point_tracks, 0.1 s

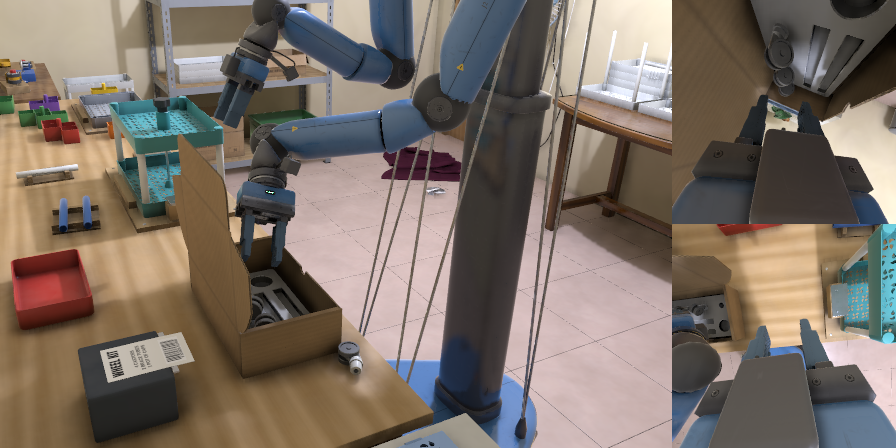R -217 -212 1272, -41 90 16, -50 -37 78, 43. L -125 52 1074, -2 89 -45, 93 19 33, 43. Base. Camera 617, 2 -91 -42
0: (249.4, 60.0, 1.253)
1: (231.8, 120.4, 1.248)
2: (220.3, 112.8, 1.297)
10: (265.5, 191.7, 1.127)
11: (278.3, 257.1, 1.084)
12: (242.3, 250.7, 1.064)
base: (0.000, 0.000, 0.000)

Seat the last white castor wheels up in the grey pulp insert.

0: (249.4, 60.0, 1.253)
1: (231.8, 120.4, 1.248)
2: (220.4, 112.8, 1.297)
10: (264.3, 193.7, 1.107)
11: (283.7, 260.8, 1.076)
12: (251.7, 254.9, 1.039)
